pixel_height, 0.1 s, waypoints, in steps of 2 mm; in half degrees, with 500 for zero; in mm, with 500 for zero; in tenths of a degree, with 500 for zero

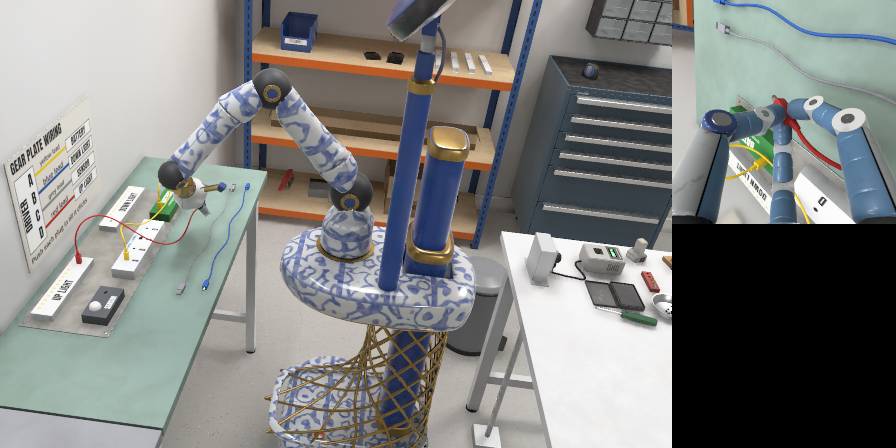R -308 953 1503, 12 74 66, -31 66 -69, 5, tips 0 -7 143, 12 5 145, -10 4 146. Base. Camera 1895, 5 55 84, 100 -9 0

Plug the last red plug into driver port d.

R195201476502506524507t500511493i471489479m529490479 B500500500
